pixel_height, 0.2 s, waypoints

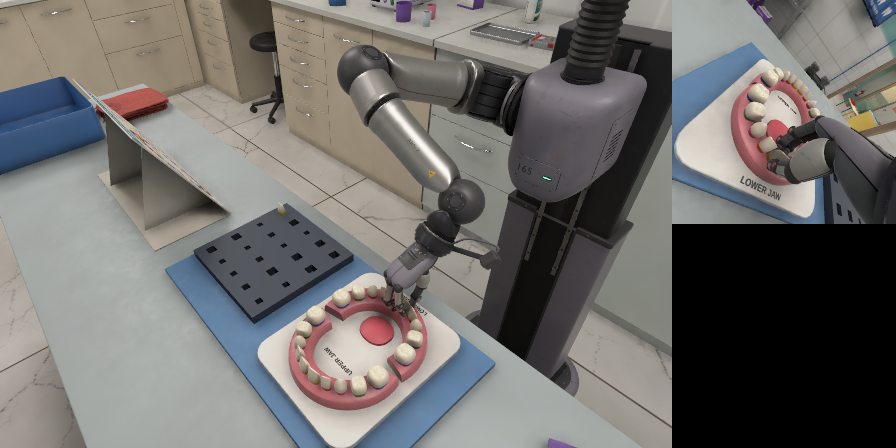R 91 588 485, 0 100 0, -90 0 -43, 8, tips 12 29 104, 21 49 106, 6 50 105, -9 35 47. Base. Camera 645, -3 64 77, 100 5 0

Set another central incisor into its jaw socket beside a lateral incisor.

R405304059500500500498r500501500 B500500500
